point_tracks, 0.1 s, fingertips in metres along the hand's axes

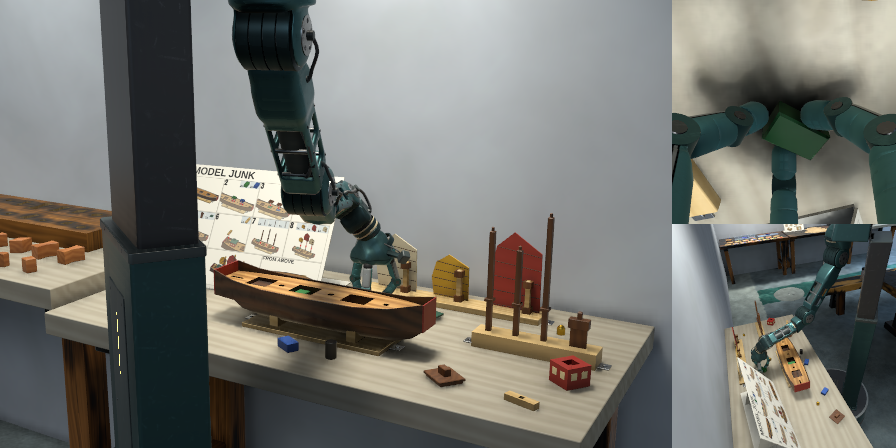R 79 169 1912, 0 97 24, -97 6 -23, 27, tips 0 -21 152, 19 11 152, -19 11 152. Base. Camera 1377, 0 -97 -24
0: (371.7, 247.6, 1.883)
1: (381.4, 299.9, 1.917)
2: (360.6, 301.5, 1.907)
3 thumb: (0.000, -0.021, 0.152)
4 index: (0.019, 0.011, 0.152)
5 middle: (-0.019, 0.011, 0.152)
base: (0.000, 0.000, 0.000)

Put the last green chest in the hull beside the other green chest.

0: (371.7, 247.7, 1.883)
1: (377.7, 300.2, 1.916)
2: (364.4, 301.2, 1.909)
3 thumb: (0.000, -0.018, 0.151)
4 index: (0.014, 0.007, 0.150)
5 middle: (-0.013, 0.007, 0.150)
